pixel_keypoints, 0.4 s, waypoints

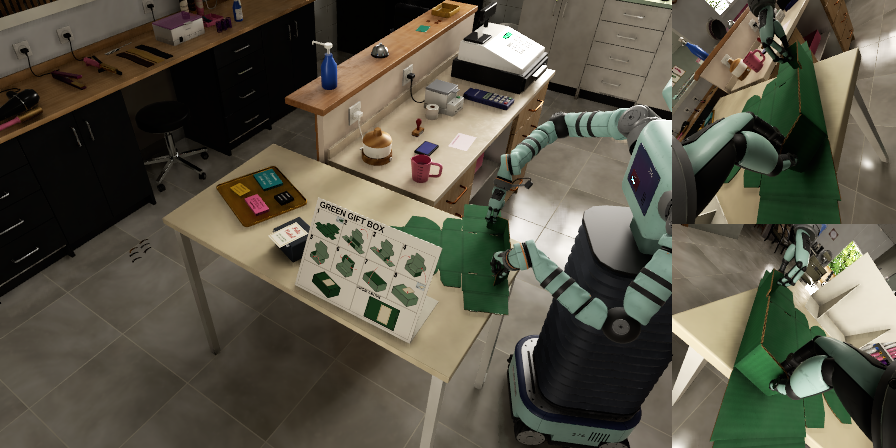R 556 -15 1837, 2 75 66, -61 53 -59, 0, tips 13 33 104, 20 43 106, 3 44 104. L 515 158 1636, 2 76 65, 35 60 -72, 0, tips 14 -34 104, 18 -46 105, 4 -43 104. Base. Camera 2113, -2 -76 -65

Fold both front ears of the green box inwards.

R659456493653494494653499492t503519492i496486494m500496498 L665526508660572506657562511t501483492i499512495m500503498 B500500500
